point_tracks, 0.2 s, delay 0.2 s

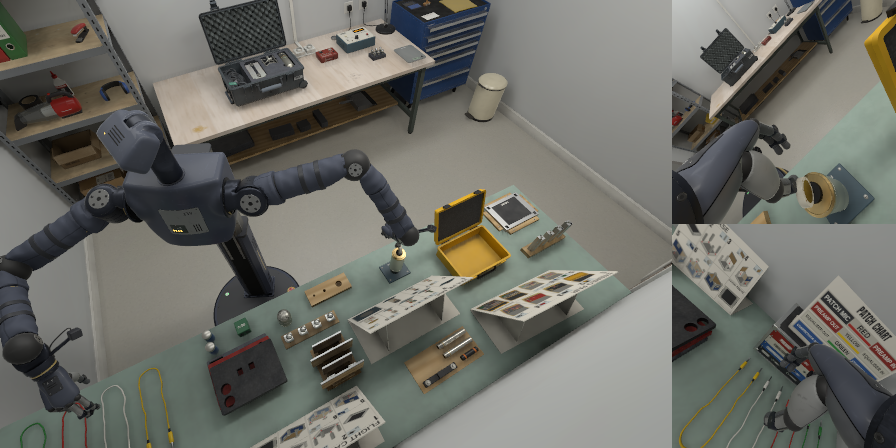R -693 479 943, 3 57 82, 58 66 -48, 71, tips 15 4 125, 23 89 126, 7 90 126, -10 40 66, -21 39 59. L 235 63 1355, 2 57 82, 26 79 -55, 40, tips 16 -20 124, 24 -76 125, 6 -75 125, -10 -40 66, -22 -39 60. Base. Camera 2153, -3 -57 -82
0: (58.0, 386.4, 0.844)
1: (84.6, 379.5, 0.964)
2: (92.0, 408.6, 0.921)
3: (0.015, 0.004, 0.125)
4: (0.023, 0.089, 0.126)
5: (0.007, 0.090, 0.126)
6: (-0.010, 0.040, 0.066)
7: (-0.021, 0.039, 0.059)
10: (397.3, 221.7, 1.256)
11: (396.0, 244.8, 1.338)
12: (390.7, 232.6, 1.371)
13: (0.016, -0.020, 0.124)
14: (0.024, -0.076, 0.125)
15: (0.006, -0.075, 0.125)
16: (-0.010, -0.040, 0.066)
17: (-0.022, -0.039, 0.060)
base: (0.000, 0.000, 0.000)

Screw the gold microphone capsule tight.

0: (58.2, 386.4, 0.844)
1: (84.7, 379.4, 0.964)
2: (92.1, 408.6, 0.921)
10: (394.9, 224.2, 1.251)
11: (393.3, 247.5, 1.332)
12: (388.9, 234.6, 1.367)
13: (0.016, -0.018, 0.124)
15: (0.006, -0.075, 0.126)
16: (-0.010, -0.041, 0.066)
17: (-0.021, -0.039, 0.059)
